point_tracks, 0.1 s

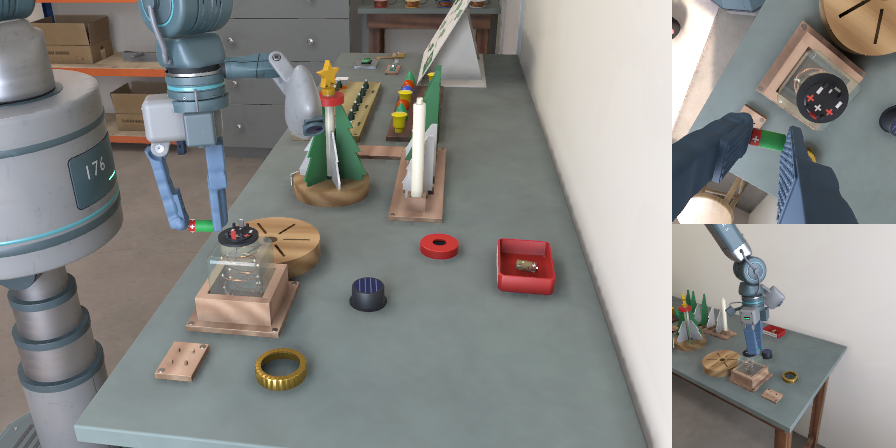R -147 -7 788, 4 93 37, 98 -10 14, 28. Base. Camera 500, -3 -89 -45
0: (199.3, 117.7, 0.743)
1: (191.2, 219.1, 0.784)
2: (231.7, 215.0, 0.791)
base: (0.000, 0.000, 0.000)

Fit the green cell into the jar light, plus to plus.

0: (208.4, 105.5, 0.754)
1: (205.0, 207.5, 0.791)
2: (234.7, 200.0, 0.810)
